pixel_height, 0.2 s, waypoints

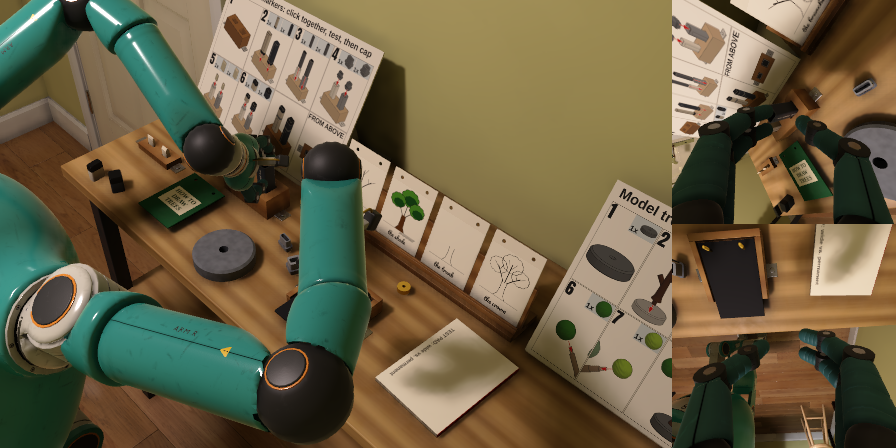R -2 822 723, 0 100 -1, 69 0 -73, 32, tips 0 -25 146, 12 24 147, -12 24 147. L -120 842 1038, 24 71 67, -8 70 -71, 24, tips 0 22 146, 12 -20 147, -12 -20 146. Base. Camera 980, 0 68 73, 100 -1 0

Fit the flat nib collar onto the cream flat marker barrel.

R330302158500500500501t500500500i500500500m500500500 L267181125486515521499t500500500i500500500m500500500 B500500500
